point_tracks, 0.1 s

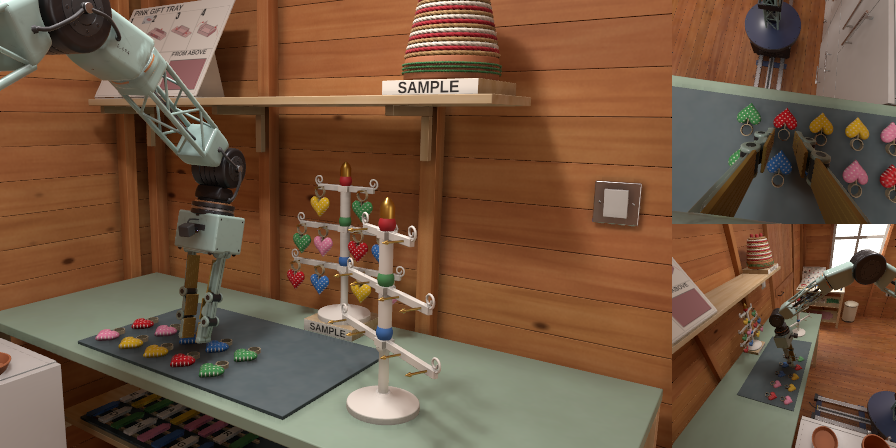R -290 217 1272, -14 99 -1, -82 -11 57, 38. Base. Camera 510, 1 -98 -17
0: (203.1, 270.3, 1.273)
1: (204.7, 330.5, 1.256)
2: (185.6, 324.8, 1.288)
base: (0.000, 0.000, 0.000)

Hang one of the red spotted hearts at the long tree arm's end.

0: (203.2, 272.6, 1.274)
1: (204.7, 332.8, 1.257)
2: (185.6, 327.1, 1.289)
